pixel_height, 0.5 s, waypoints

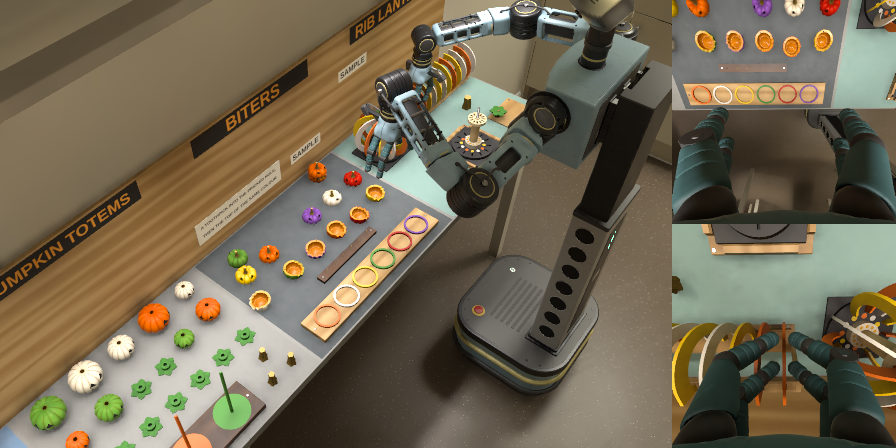R 245 1379 1760, 0 100 0, -63 0 -77, 9, tips 19 -13 131, 19 12 131, -19 12 131, -19 -12 131. L 118 1174 1262, 0 100 0, 64 0 76, 112, tips 19 66 131, 19 -66 131, -19 -66 131, -19 66 131. Base. Camera 1514, -1 75 66, 100 2 0

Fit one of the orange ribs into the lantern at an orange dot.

R418097135500500500510t500493501i500504501m500494498r500506498 L389155339500500500500 B500500500
